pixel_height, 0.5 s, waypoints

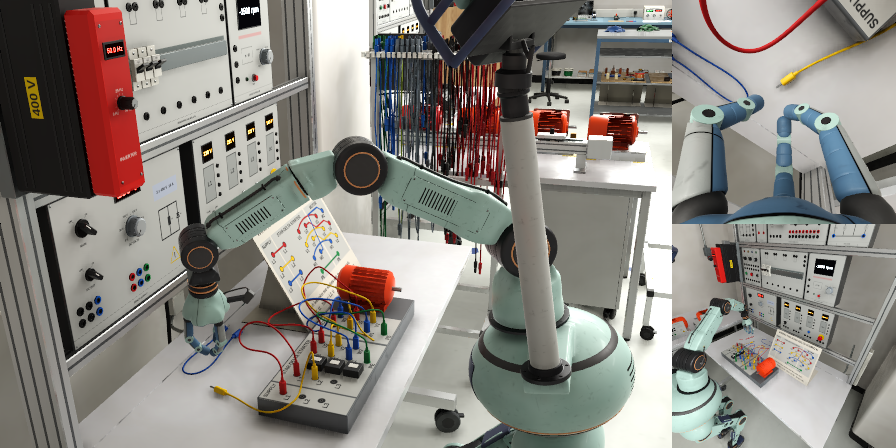R -289 756 1255, -3 99 16, -22 15 -96, 19, tips 0 -34 146, 7 4 147, -8 5 146. Base. Camera 881, -1 36 93, 100 3 0

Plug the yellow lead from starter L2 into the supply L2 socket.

R214374057481526500499t500500500i500500500m500500500 B500500500
